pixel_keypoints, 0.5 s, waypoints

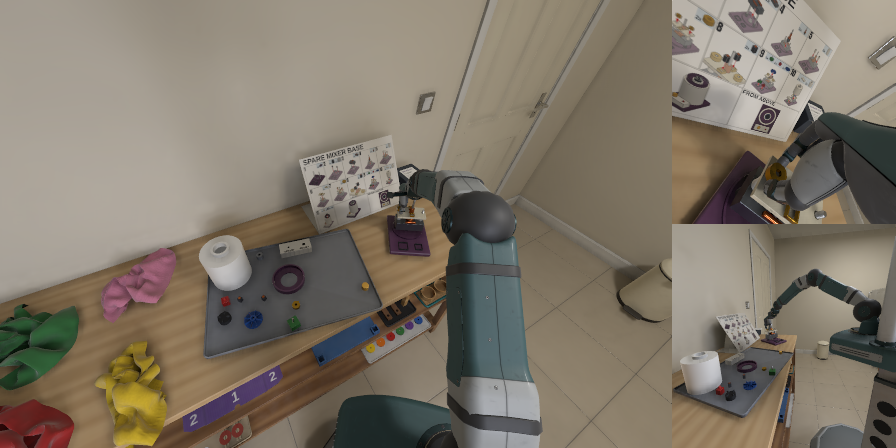R 245 -60 970, -1 69 73, 11 -72 68, 9, tips 16 31 124, 15 65 125, 6 44 64. Base. Camera 780, 0 -70 -71

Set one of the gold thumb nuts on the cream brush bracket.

R571436500564481496564470504t490498500i509502500m500500503 B500500500
